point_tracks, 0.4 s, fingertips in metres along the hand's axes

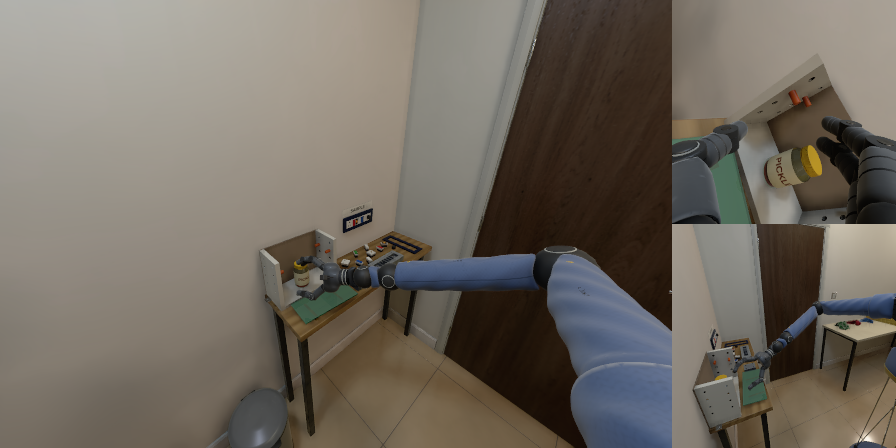R -137 216 906, -90 11 43, 1 -96 27, 94, tips 0 -60 177, 15 59 178, -15 56 179. Base. Camera 731, 0 -91 -42
0: (327.3, 276.2, 0.855)
1: (300.3, 291.2, 0.890)
2: (301.9, 262.2, 0.922)
3 thumb: (0.000, -0.060, 0.177)
4 index: (0.015, 0.059, 0.178)
5 middle: (-0.015, 0.056, 0.179)
base: (0.000, 0.000, 0.000)

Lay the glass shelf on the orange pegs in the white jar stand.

0: (329.9, 267.7, 0.853)
1: (313.4, 294.0, 0.888)
2: (306.0, 265.9, 0.939)
3 thumb: (0.000, -0.062, 0.177)
4 index: (0.015, 0.061, 0.178)
5 middle: (-0.015, 0.059, 0.178)
base: (0.000, 0.000, -0.001)
